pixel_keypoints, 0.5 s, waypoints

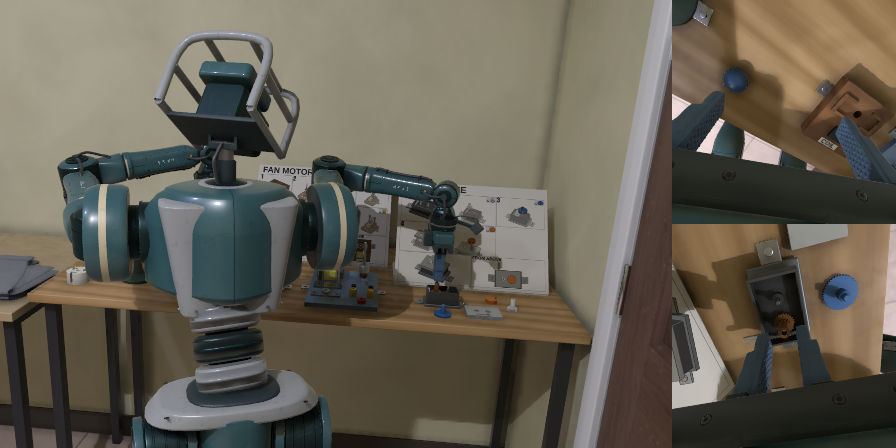R 259 128 1467, -5 96 26, -7 25 -96, 25. L -326 22 1490, -5 96 26, 96 -3 29, 110. Base. Camera 1390, 5 -96 -26

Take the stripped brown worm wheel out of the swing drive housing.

R604520504
